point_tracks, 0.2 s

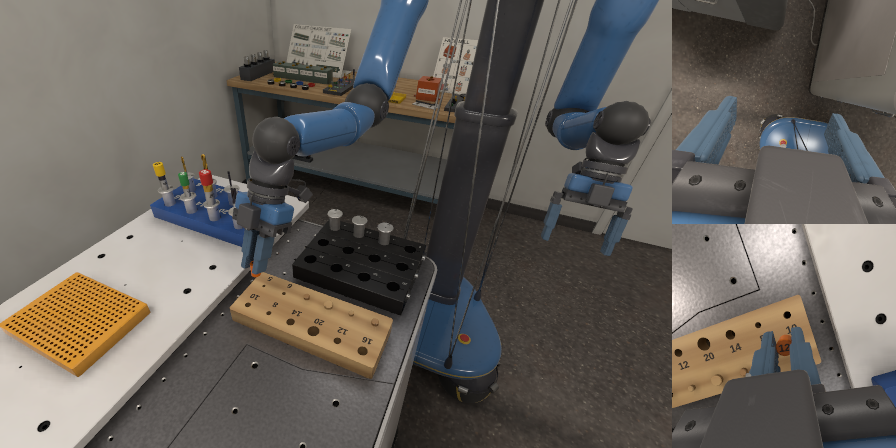R -148 71 651, -23 93 29, -83 -34 44, 16. L 468 32 698, -17 94 28, -91 -26 33, 94. Base. Camera 1449, 1 -80 -60
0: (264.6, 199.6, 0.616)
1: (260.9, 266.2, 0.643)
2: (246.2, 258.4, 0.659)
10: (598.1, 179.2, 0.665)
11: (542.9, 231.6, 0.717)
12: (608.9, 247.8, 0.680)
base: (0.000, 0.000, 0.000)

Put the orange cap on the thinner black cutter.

0: (260.0, 170.1, 0.600)
1: (251.5, 237.6, 0.631)
2: (243.8, 233.2, 0.641)
10: (598.2, 179.1, 0.665)
11: (543.0, 231.5, 0.717)
12: (608.9, 247.7, 0.680)
